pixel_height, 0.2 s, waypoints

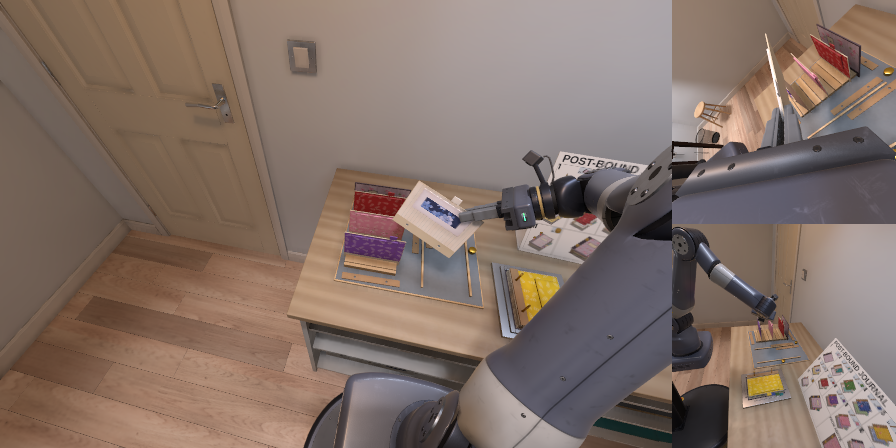R 282 464 409, -79 56 25, 48 31 82, 5. Base. Camera 731, 0 77 64, 100 0 0

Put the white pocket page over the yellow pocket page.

R492229253486522522495 B500500500
